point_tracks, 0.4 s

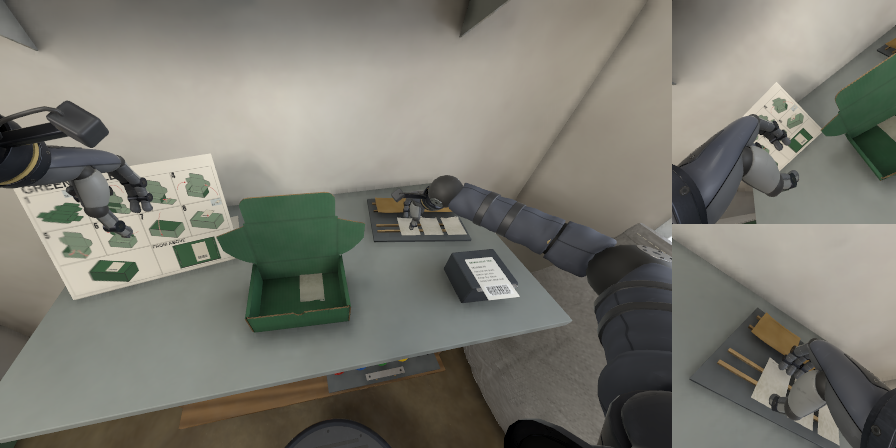R 233 -13 767, 0 70 72, -1 -72 70, 39, tips 15 20 124, 21 74 125, 4 74 125, -12 74 121, -27 76 109. L -309 -12 369, 0 71 70, 16 69 -70, 40, tips 15 -19 124, 24 -74 125, 6 -74 125, -10 -40 66, -21 -39 60. Base. Camera 1427, 0 -71 -71
0: (418.4, 188.4, 0.680)
1: (411.1, 225.6, 0.746)
2: (407.0, 212.4, 0.787)
3: (0.015, 0.020, 0.124)
4: (0.021, 0.074, 0.125)
5: (0.004, 0.074, 0.125)
6: (-0.012, 0.074, 0.121)
7: (-0.027, 0.076, 0.109)
10: (71.0, 140.1, 0.285)
11: (122.1, 229.3, 0.348)
12: (138.9, 202.8, 0.390)
13: (0.015, -0.019, 0.124)
14: (0.024, -0.074, 0.125)
15: (0.006, -0.074, 0.125)
16: (-0.010, -0.040, 0.066)
17: (-0.021, -0.039, 0.060)
base: (0.000, 0.000, 0.000)

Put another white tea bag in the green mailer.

0: (418.3, 201.9, 0.680)
1: (410.1, 235.9, 0.753)
2: (407.2, 223.5, 0.787)
3: (0.015, 0.024, 0.125)
4: (0.020, 0.071, 0.125)
5: (0.004, 0.072, 0.125)
6: (-0.012, 0.072, 0.121)
7: (-0.027, 0.073, 0.109)
10: (70.8, 140.1, 0.284)
11: (122.0, 229.5, 0.348)
12: (138.9, 202.9, 0.390)
15: (0.006, -0.073, 0.125)
